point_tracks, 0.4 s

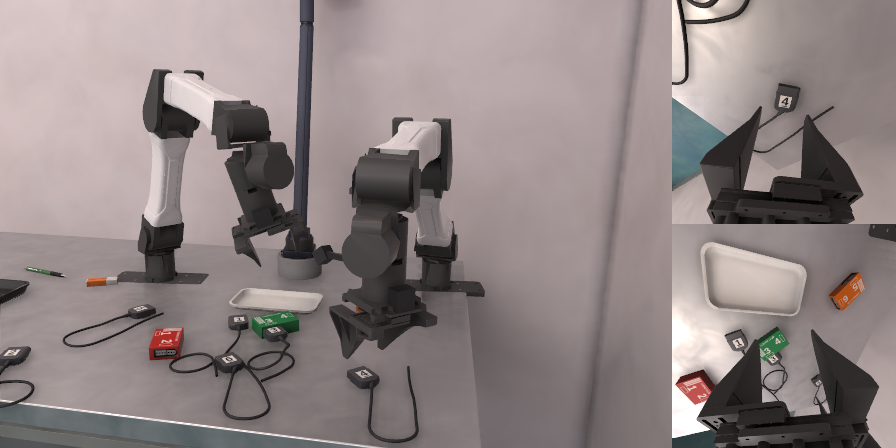R -105 53 1009, 29 90 34, 93 -34 10, 68. L 39 172 794, -1 97 23, 86 -11 49, 56. Camera 411, 1 -97 -24
0: (253.6, 191.5, 0.968)
1: (253.1, 261.1, 1.004)
2: (299.2, 244.3, 1.013)
10: (364.6, 263.3, 0.767)
11: (384.7, 339.1, 0.813)
12: (339.6, 350.5, 0.775)

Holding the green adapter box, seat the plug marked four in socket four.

0: (239.4, 196.5, 0.960)
1: (253.5, 267.7, 0.985)
2: (288.9, 238.8, 1.028)
10: (364.7, 263.0, 0.767)
11: (384.8, 338.9, 0.813)
12: (339.6, 350.2, 0.775)
